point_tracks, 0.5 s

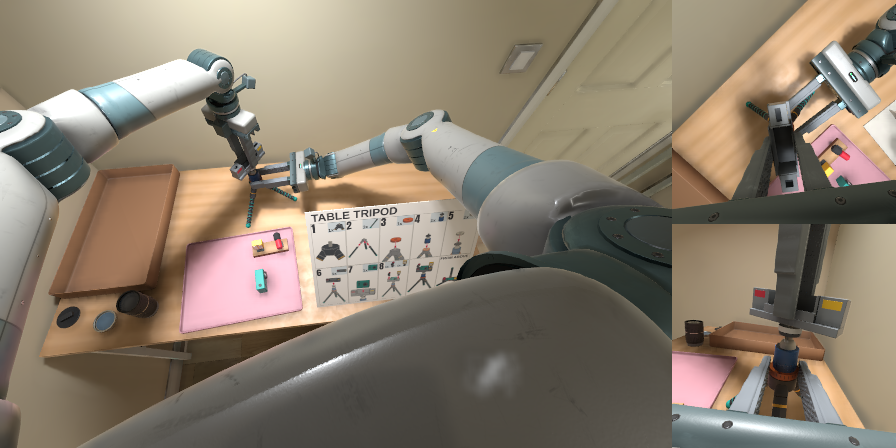R -256 -144 849, -99 15 7, -10 -87 49, 40. L -257 -186 774, 0 49 87, 89 40 -22, 32. Base. Camera 1611, 0 -48 -87
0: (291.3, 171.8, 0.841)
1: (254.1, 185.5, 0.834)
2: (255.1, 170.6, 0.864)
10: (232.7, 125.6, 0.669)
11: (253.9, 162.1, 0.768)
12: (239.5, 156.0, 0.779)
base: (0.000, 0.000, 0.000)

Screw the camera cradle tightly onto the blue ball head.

0: (291.1, 171.8, 0.840)
1: (254.1, 184.4, 0.837)
2: (254.8, 171.9, 0.861)
10: (232.6, 126.3, 0.669)
11: (250.5, 163.4, 0.767)
12: (242.7, 155.4, 0.782)
